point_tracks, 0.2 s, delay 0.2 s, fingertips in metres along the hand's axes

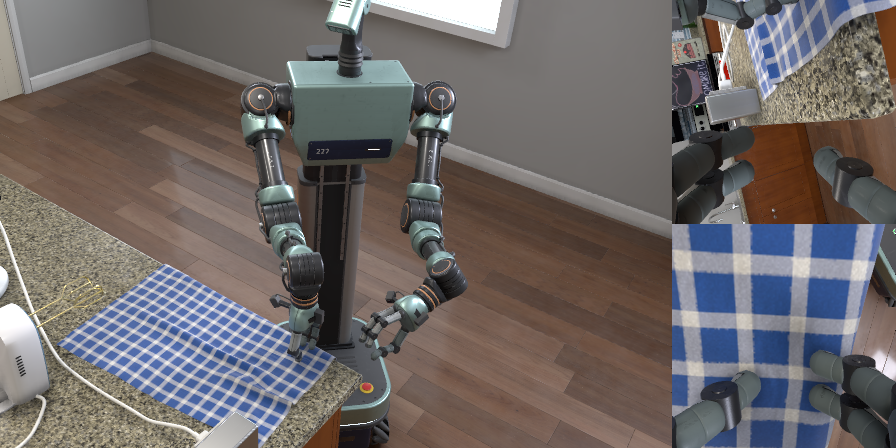R -75 285 1574, -4 81 58, 40 -52 76, 30, tips 0 -23 145, 12 24 147, -12 23 146. L 80 267 1503, -75 61 -26, 36 70 62, 36, tips 0 27 145, 12 -26 147, -12 -26 147. Camera 2061, 6 -82 -56
0: (302.9, 309.3, 1.504)
1: (297.2, 355.4, 1.555)
2: (306.7, 341.2, 1.592)
3 thumb: (0.000, -0.023, 0.145)
4 index: (0.012, 0.024, 0.147)
5 middle: (-0.012, 0.023, 0.146)
10: (411.3, 309.9, 1.535)
11: (375.9, 353.0, 1.520)
12: (367.5, 337.7, 1.486)
13 thumb: (0.000, 0.027, 0.145)
14 index: (0.012, -0.026, 0.147)
15 middle: (-0.012, -0.026, 0.147)

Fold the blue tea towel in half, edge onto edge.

0: (296.2, 308.2, 1.473)
1: (287.8, 358.1, 1.517)
2: (302.7, 337.6, 1.569)
3 thumb: (0.000, -0.035, 0.145)
4 index: (0.012, 0.034, 0.147)
5 middle: (-0.012, 0.033, 0.147)
10: (411.2, 309.8, 1.534)
11: (375.9, 352.9, 1.520)
12: (367.5, 337.6, 1.486)
13 thumb: (0.000, 0.028, 0.146)
